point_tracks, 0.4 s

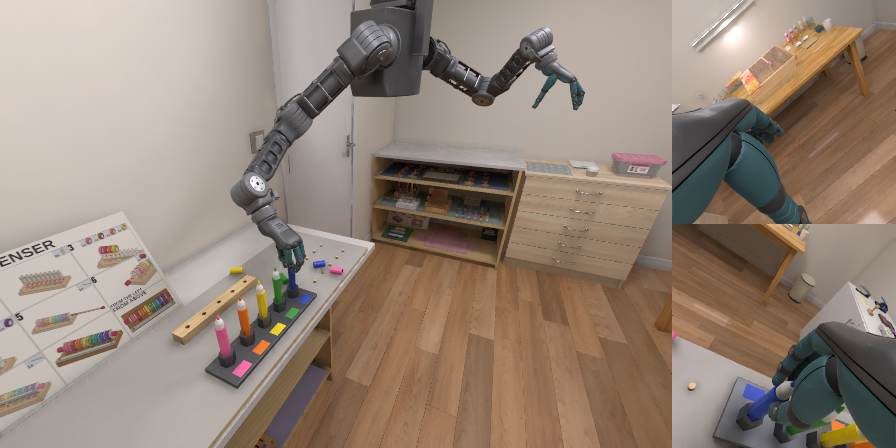R -120 110 805, 3 90 43, 82 23 -53, 17, tips 15 30 125, 24 62 125, 7 61 125, -10 40 66. L 757 -409 1044, 1 90 43, -81 -24 53, 96, tips 15 12 123, 21 -106 124, 4 -106 125, -13 -107 122. Base. Camera 570, -1 -90 -43
0: (285.5, 223.7, 0.753)
1: (284.8, 262.1, 0.815)
2: (295.0, 266.4, 0.796)
3: (0.015, 0.030, 0.125)
4: (0.024, 0.062, 0.125)
5: (0.007, 0.061, 0.125)
6: (-0.010, 0.040, 0.066)
10: (565.3, 65.4, 0.992)
11: (534.7, 104.0, 1.075)
12: (575.0, 105.2, 1.013)
13: (0.015, 0.012, 0.123)
14: (0.021, -0.106, 0.124)
15: (0.004, -0.106, 0.125)
16: (-0.013, -0.107, 0.122)
base: (0.000, 0.000, 0.000)

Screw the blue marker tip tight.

0: (285.2, 224.1, 0.754)
1: (288.8, 262.6, 0.815)
2: (290.8, 266.4, 0.799)
3: (0.018, 0.056, 0.114)
4: (0.022, 0.050, 0.121)
5: (0.005, 0.050, 0.120)
6: (-0.010, 0.040, 0.063)
10: (565.2, 65.4, 0.992)
11: (534.7, 104.0, 1.075)
12: (574.9, 105.2, 1.013)
